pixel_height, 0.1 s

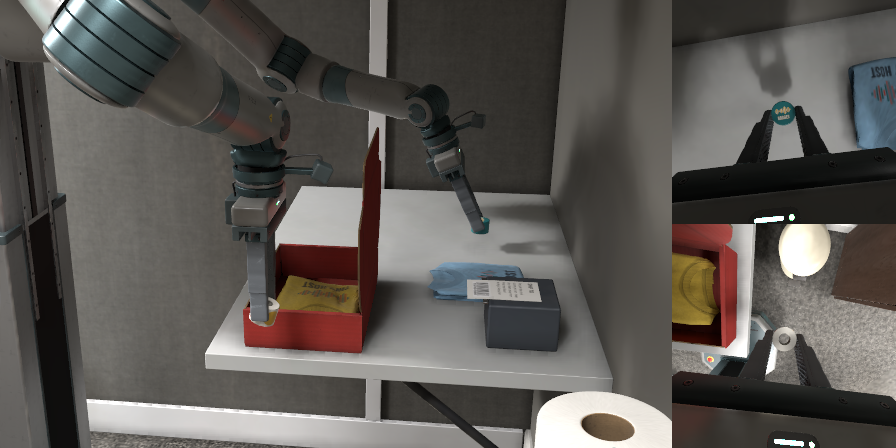R -103 506 1103, 0 100 0, -14 0 -99, 35. L 286 576 1659, 42 91 -6, -14 0 -99, 36. Base. Camera 634, 0 33 94, 100 0 0

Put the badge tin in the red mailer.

R262304128500500500497 L469214072500500500496 B500500500
